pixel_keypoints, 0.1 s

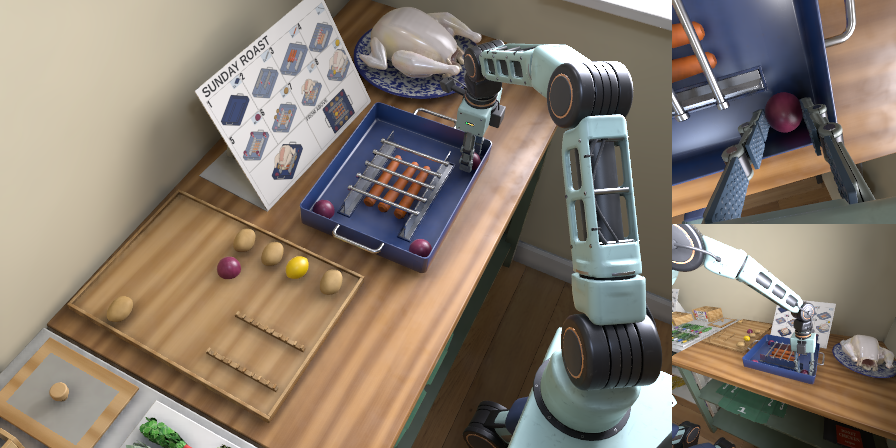R 298 -152 1542, 6 55 84, 47 -75 46, 42. Base. Camera 1148, 0 -63 -78

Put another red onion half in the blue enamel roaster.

R638347506628415507637388504 B500500500
